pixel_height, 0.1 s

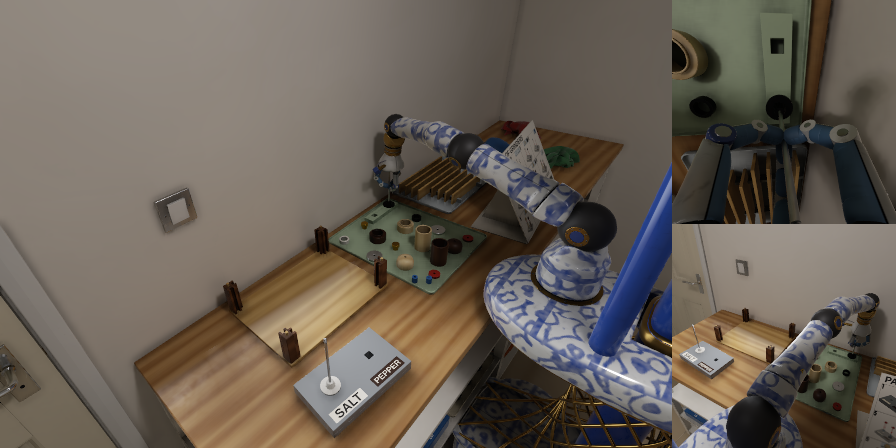R 156 717 1276, -6 99 9, -30 -10 95, 1, tips 0 -9 132, 7 4 132, -7 4 132. Base. Camera 812, -3 56 83, 100 6 0

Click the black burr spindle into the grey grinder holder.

R388185103500500500499t500511492i486491487m514492487 B500500500
